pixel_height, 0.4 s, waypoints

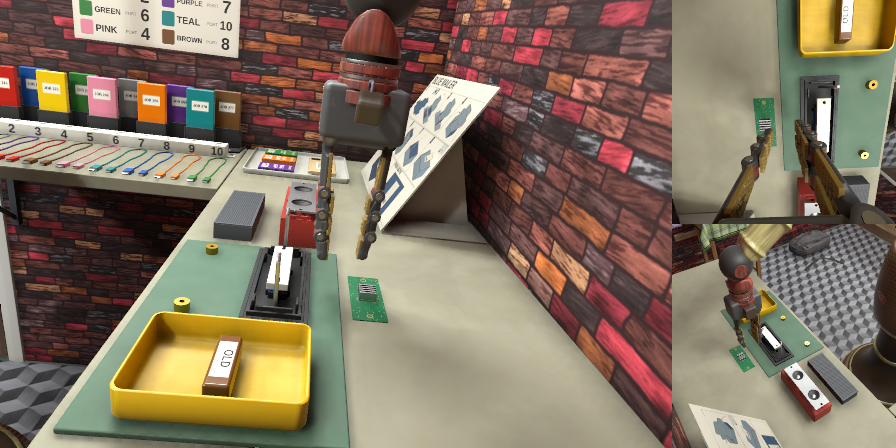R 35 208 511, -1 100 0, -100 -1 -3, 35. Camera 286, 4 35 94, 99 -12 0

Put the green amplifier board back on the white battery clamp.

R371258055500500499500
